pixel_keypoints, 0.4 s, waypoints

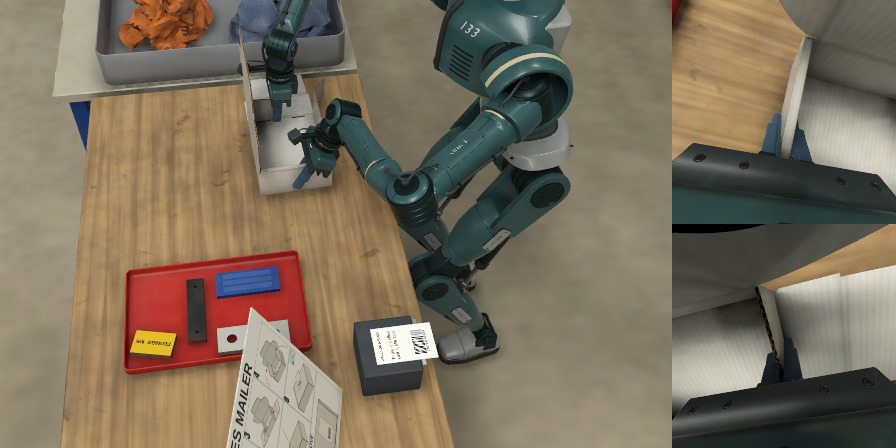R -148 -271 1917, -11 65 75, -19 -75 63, 2. L -87 -99 1754, -49 63 60, -20 -75 63, 10. Base. Camera 2112, 0 -64 -77

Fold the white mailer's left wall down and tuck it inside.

R442285504442344505440338503 L487387509460437507462447510 B500500500
